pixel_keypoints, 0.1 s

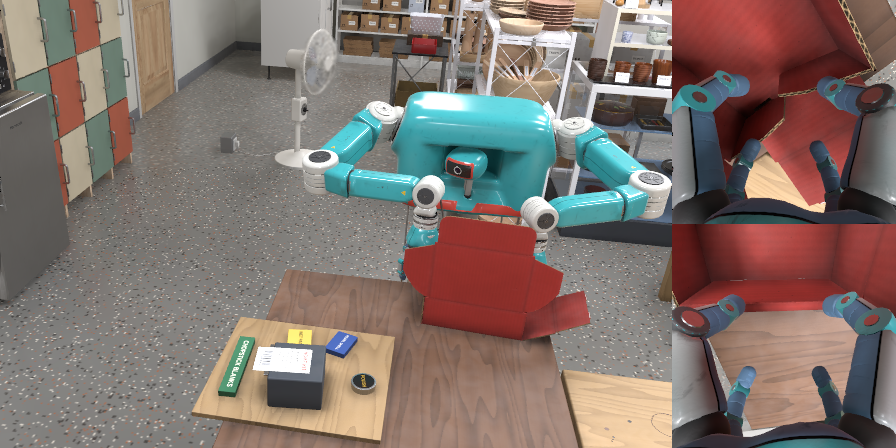R 210 120 1651, -6 92 38, -85 15 -50, 85, tips 0 -49 123, 49 0 123, 0 49 123, -49 0 123. L 464 170 1619, -5 90 44, 14 -43 89, 73, tips 0 44 122, 45 0 123, 0 -42 123, -45 0 123. Base. Camera 940, 4 -89 -45

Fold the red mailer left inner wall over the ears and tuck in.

R584508501595564506561578506t500499500i502500500m500502500r498500500 L694541502683588504687620500t500501501i500500500m500497500r500500500
